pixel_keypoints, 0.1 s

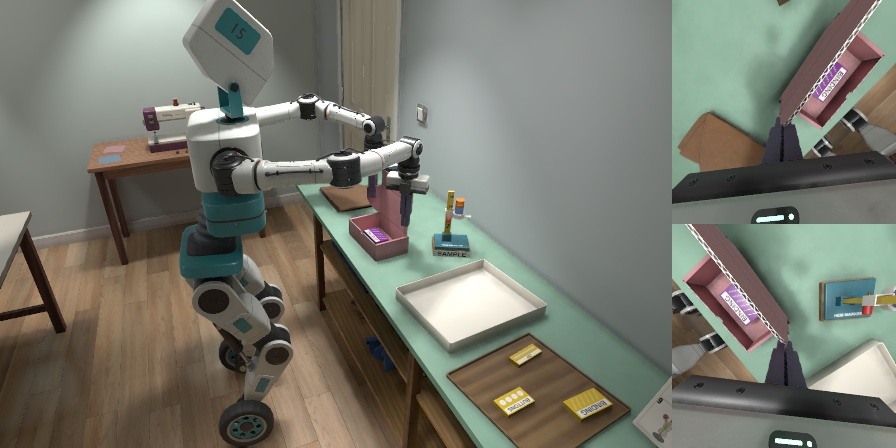R 230 -8 1548, 2 87 49, 93 16 -32, 2. L 137 -113 1742, 2 87 49, -40 45 -80, 2. Base. Camera 896, -2 -87 -49

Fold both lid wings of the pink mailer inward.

R568446501565494501568495502 L536409497534455500535454495 B500500500
